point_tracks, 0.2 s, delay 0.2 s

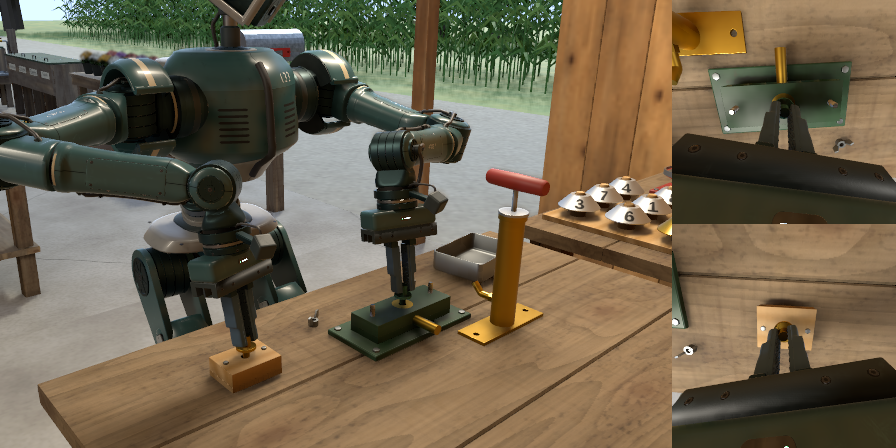R -126 151 883, 15 97 21, -55 25 -79, 12. L 105 94 1018, 8 99 14, -91 13 -40, 12. Base. Camera 1338, 1 -95 -32
0: (227.1, 249.3, 0.858)
1: (250.8, 329.0, 0.896)
2: (235.4, 338.0, 0.870)
10: (396.5, 207.4, 1.002)
11: (393.0, 284.4, 1.012)
12: (410.3, 281.0, 1.024)
base: (0.000, 0.000, 0.000)

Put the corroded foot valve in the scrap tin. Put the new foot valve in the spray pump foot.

0: (263.4, 218.8, 0.874)
1: (284.3, 298.9, 0.909)
2: (272.1, 305.8, 0.887)
10: (410.3, 182.6, 1.028)
11: (408.6, 257.8, 1.038)
12: (423.0, 255.0, 1.050)
base: (0.000, 0.000, 0.001)
